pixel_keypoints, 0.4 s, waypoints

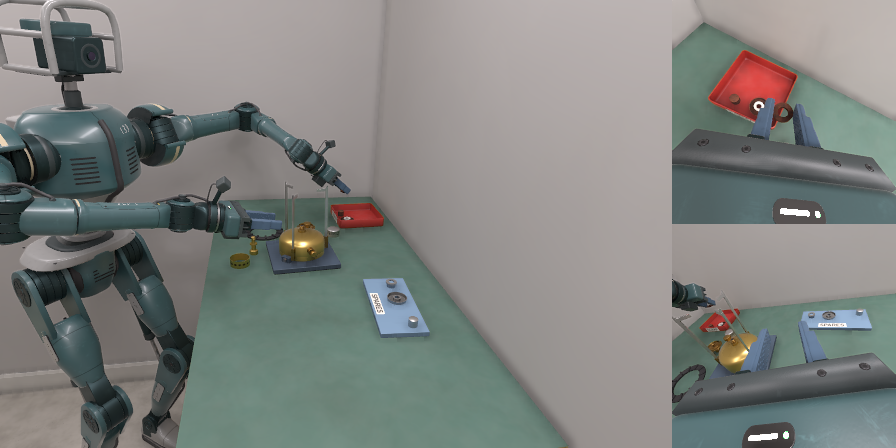R -148 -7 1013, 88 6 48, 42 36 -83, 40. L 27 -119 1439, 64 50 58, 46 36 -81, 27. Base. Camera 590, 4 -92 -38

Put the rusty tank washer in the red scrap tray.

R386489500 L506436578529465582526461566 B500500500
